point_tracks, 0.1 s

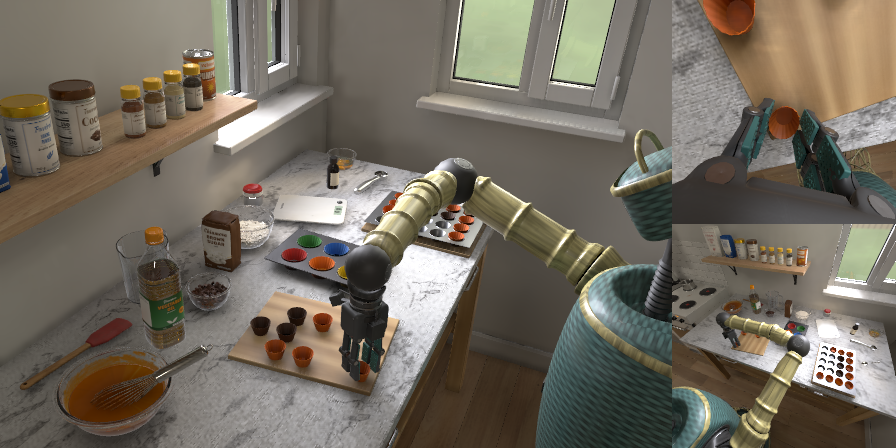R 51 284 1282, -4 88 48, 84 -23 49, 37. Base. Camera 913, 4 -88 -48
0: (363.5, 314.4, 1.225)
1: (348.3, 366.5, 1.268)
2: (371.3, 357.2, 1.296)
base: (0.000, 0.000, 0.000)

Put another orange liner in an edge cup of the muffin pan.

0: (365.2, 299.9, 1.217)
1: (350.3, 352.5, 1.261)
2: (372.3, 343.9, 1.287)
